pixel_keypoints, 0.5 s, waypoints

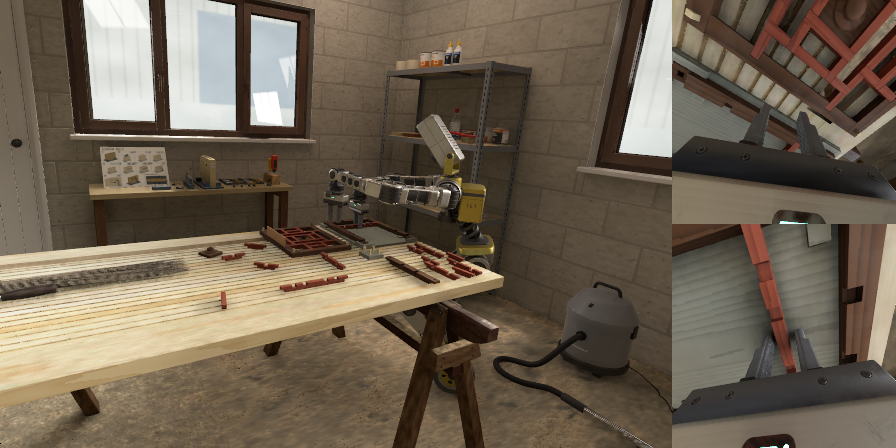R 110 8 2116, -5 97 25, -51 -24 83, 30. L -6 -22 1933, -6 97 26, -79 -20 57, 38. Base. Camera 1312, 6 -97 -25

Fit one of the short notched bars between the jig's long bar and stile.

R523452497524489497519485497 L503452500 B500500500
